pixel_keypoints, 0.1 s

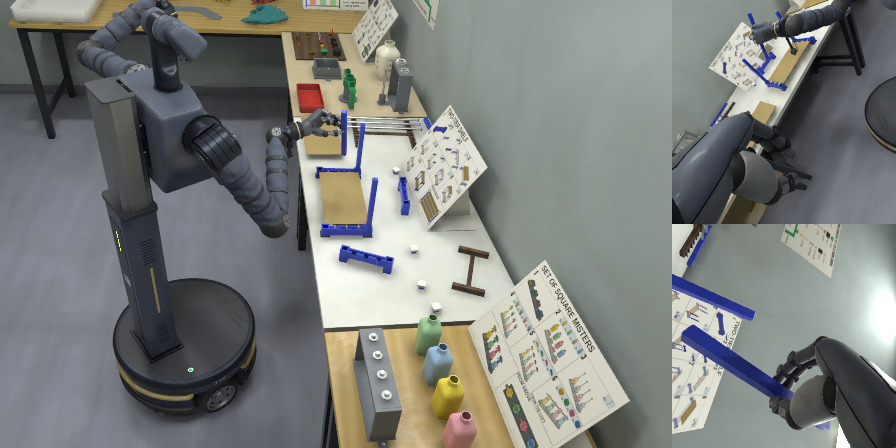R 20 -320 1887, 96 23 -16, 28 -81 51, 10, tips 16 33 124, 24 58 125, 7 58 125, -10 43 56, -22 42 51. L -561 -613 2074, -7 77 64, -90 -33 29, 15, tips 15 -32 125, 24 -62 125, 6 -62 125, -10 -40 66, -21 -40 59. Base. Camera 1222, 8 -77 -63

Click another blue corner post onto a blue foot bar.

R463346515497357521498350519t502526490i498487495m499487493r500500500l501499501 L345204500346252499352254501t500500500i500500500m500501500r500501500l500500500 B500500500
